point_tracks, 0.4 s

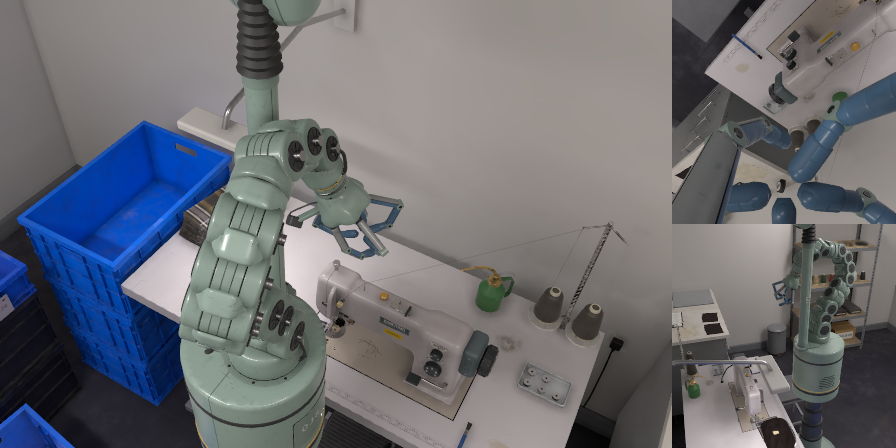R 68 48 1226, 38 57 73, 57 -77 30, 9, tips 0 0 192, 15 -5 133, 9 13 133, -9 13 133, -15 -5 133. Camera 2318, 3 -70 -71
0: (347.8, 211.7, 1.138)
1: (366.7, 254.6, 1.221)
2: (375.1, 242.8, 1.230)
3: (0.000, 0.000, 0.192)
4: (0.015, -0.005, 0.133)
5: (0.009, 0.013, 0.133)
6: (-0.009, 0.013, 0.133)
7: (-0.015, -0.005, 0.133)

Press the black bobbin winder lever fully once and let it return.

0: (368.6, 228.4, 1.237)
1: (379.5, 271.0, 1.317)
2: (388.1, 260.9, 1.327)
4: (0.014, -0.005, 0.134)
7: (-0.014, -0.005, 0.134)
